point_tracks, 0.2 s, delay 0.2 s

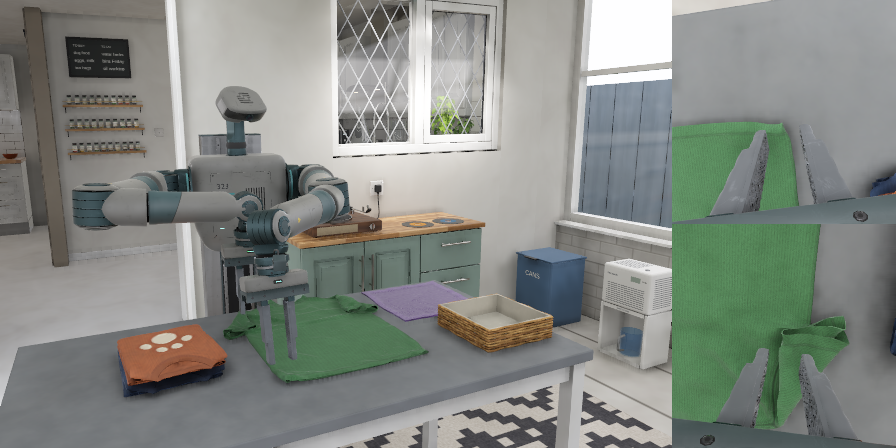R -215 211 1354, 1 98 19, -93 8 -35, 34. L -109 263 1074, 10 99 4, -90 10 -42, 34. Base. Camera 517, -1 -98 -19
0: (248.2, 260.5, 1.331)
1: (260.6, 305.0, 1.363)
2: (239.6, 307.8, 1.344)
10: (274.6, 295.0, 1.069)
11: (267.7, 357.0, 1.062)
12: (293.3, 351.4, 1.085)
base: (0.000, 0.000, 0.000)

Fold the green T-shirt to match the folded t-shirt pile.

0: (250.2, 272.8, 1.339)
1: (260.9, 316.9, 1.372)
2: (240.6, 320.0, 1.348)
10: (273.3, 312.2, 1.068)
11: (268.1, 373.8, 1.067)
12: (293.5, 366.8, 1.089)
